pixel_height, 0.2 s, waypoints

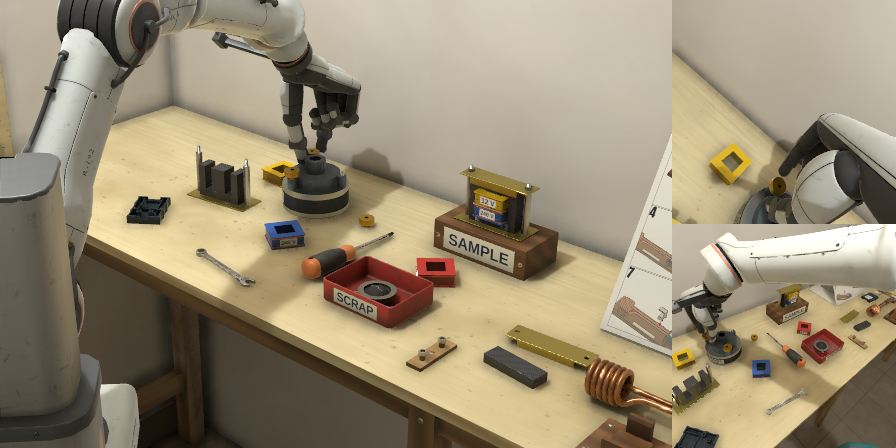R -37 711 1783, 1 100 1, 56 -1 83, 17, tips 21 39 177, 22 95 178, 9 61 104, -14 57 93, -30 56 83. Base. Camera 799, 0 43 90, 100 -1 0

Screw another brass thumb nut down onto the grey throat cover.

R312146088501495500501t500500499i500499500m500501501r500500501l501500501 B500500500
